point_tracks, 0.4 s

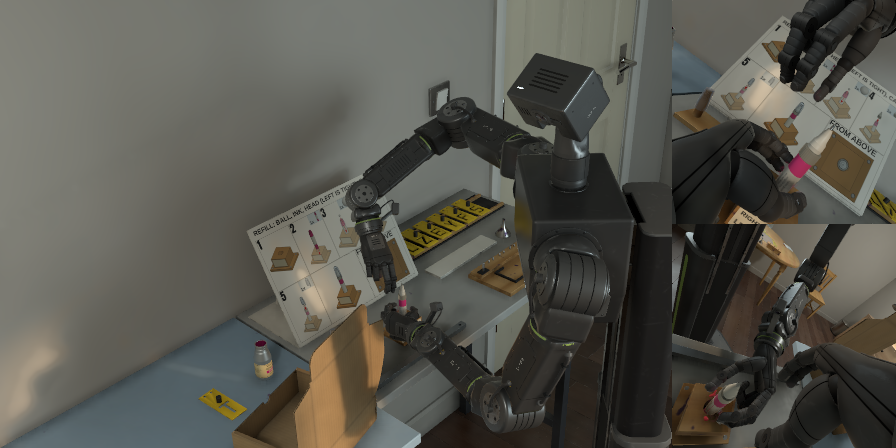R 111 131 1992, 8 87 49, 28 46 -85, 54, tips 12 6 104, 20 73 105, 5 72 105, -8 34 55, -18 33 50. L 157 199 2042, 20 -28 94, 98 4 -20, 30, tips 13 -18 104, 20 -61 105, 5 -61 105, -8 -34 55, -18 -33 50. Base. Camera 1245, -6 -87 -49
0: (380.8, 235.2, 1.933)
1: (378.5, 272.1, 2.023)
2: (389.0, 288.7, 1.961)
3: (0.012, 0.006, 0.104)
4: (0.020, 0.073, 0.105)
5: (0.005, 0.072, 0.105)
6: (-0.008, 0.034, 0.055)
7: (-0.018, 0.033, 0.050)
10: (395.0, 328.1, 1.930)
11: (412.6, 308.6, 2.037)
12: (391.3, 307.3, 2.047)
13: (0.013, -0.018, 0.104)
14: (0.020, -0.061, 0.105)
15: (0.005, -0.061, 0.105)
16: (-0.008, -0.034, 0.055)
17: (-0.018, -0.033, 0.050)
base: (0.000, 0.000, 0.000)

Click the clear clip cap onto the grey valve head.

0: (366.5, 241.0, 1.926)
1: (369.8, 277.3, 2.017)
2: (368.8, 295.5, 1.953)
3: (0.013, 0.007, 0.104)
7: (-0.017, 0.033, 0.050)
10: (395.0, 328.1, 1.930)
11: (412.7, 308.6, 2.037)
12: (391.4, 307.3, 2.047)
13: (0.012, -0.018, 0.104)
16: (-0.008, -0.034, 0.056)
